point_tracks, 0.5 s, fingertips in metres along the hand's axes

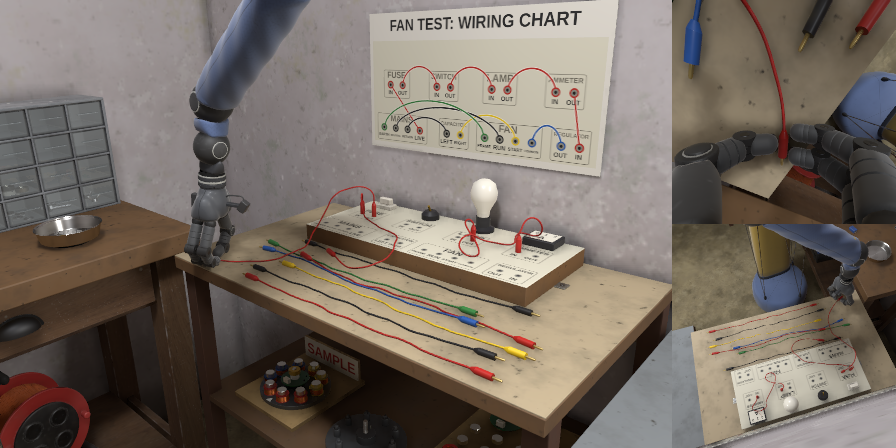R -278 82 1330, -6 93 36, -32 32 -89, 12, tips 0 -19 158, 15 16 160, -15 16 159. Base. Camera 496, -4 -95 -32
0: (211.6, 209.6, 1.287)
1: (216.0, 256.7, 1.344)
2: (208.7, 262.0, 1.315)
3 thumb: (0.000, -0.019, 0.158)
4 index: (0.015, 0.016, 0.160)
5 middle: (-0.015, 0.016, 0.159)
base: (0.000, 0.000, 0.000)

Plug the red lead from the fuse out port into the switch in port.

0: (212.1, 211.0, 1.288)
1: (215.7, 258.5, 1.342)
2: (209.9, 262.8, 1.319)
3 thumb: (0.000, -0.013, 0.158)
4 index: (0.015, 0.010, 0.160)
5 middle: (-0.015, 0.010, 0.160)
